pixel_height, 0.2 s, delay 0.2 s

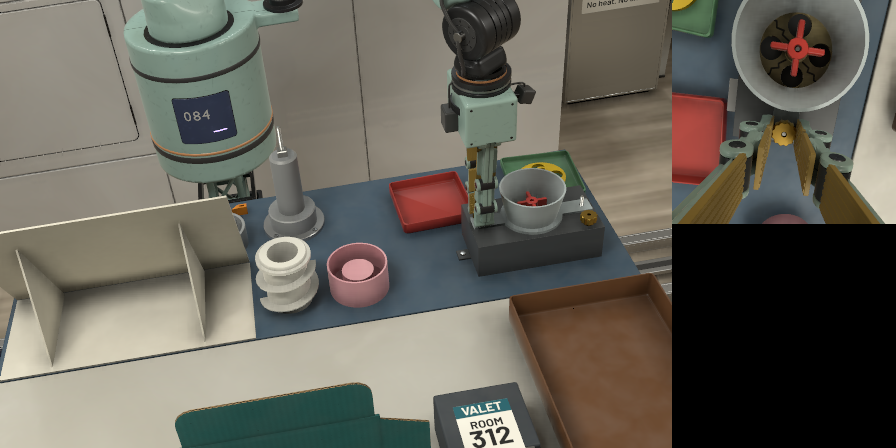R 150 934 1171, 0 100 0, 14 0 -99, 25. Camera 1037, -6 63 78, 99 10 0

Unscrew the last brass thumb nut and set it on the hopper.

R480206103500422500492
